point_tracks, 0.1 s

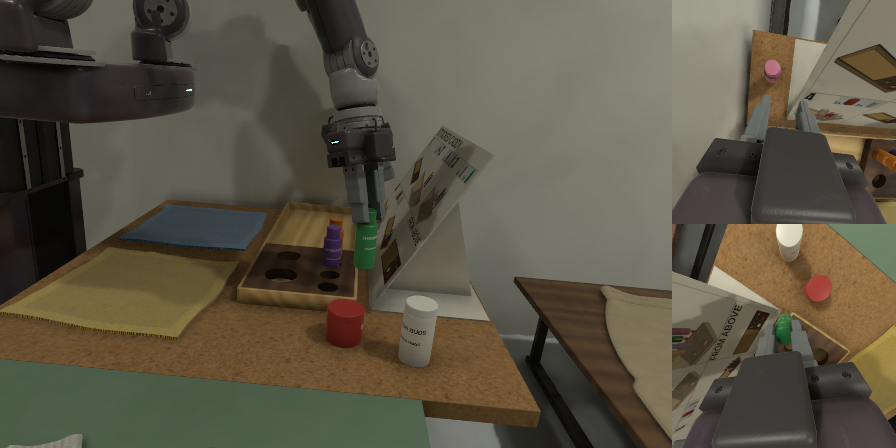R 48 -16 677, 12 99 10, -76 15 -63, 23. L 126 -124 1104, 39 90 22, -10 28 -96, 39. Base. Camera 1134, 8 -95 -31
0: (358.3, 131.4, 0.665)
1: (377.3, 210.2, 0.691)
2: (356.8, 214.1, 0.663)
10: (368.4, 126.1, 1.078)
11: (386.8, 174.4, 1.076)
12: (386.6, 170.3, 1.132)
base: (0.000, 0.000, 0.000)

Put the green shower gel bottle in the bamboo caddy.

0: (338.9, 136.5, 0.709)
1: (354.2, 211.4, 0.729)
2: (334.6, 213.6, 0.710)
10: (369.7, 125.9, 1.081)
11: (389.1, 173.7, 1.081)
12: (388.0, 169.6, 1.137)
